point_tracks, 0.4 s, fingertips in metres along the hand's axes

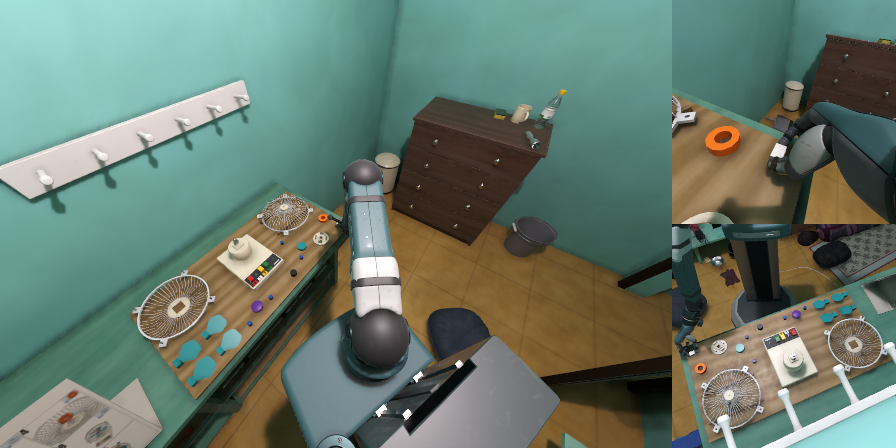R 16 -4 1121, -45 32 83, 54 -65 54, 11, tips 15 29 124, 15 66 125, 7 44 72. Base. Camera 1666, 0 -64 -77
0: (350.4, 213.7, 1.020)
1: (336.6, 224.2, 1.112)
2: (339.8, 220.2, 1.129)
3 thumb: (0.015, 0.029, 0.124)
4 index: (0.015, 0.066, 0.125)
5 middle: (0.007, 0.044, 0.072)
base: (0.000, 0.000, 0.000)

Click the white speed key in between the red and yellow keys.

0: (342.9, 207.4, 1.025)
1: (335.6, 224.5, 1.111)
2: (336.9, 220.4, 1.128)
3 thumb: (0.015, 0.031, 0.125)
4 index: (0.015, 0.064, 0.125)
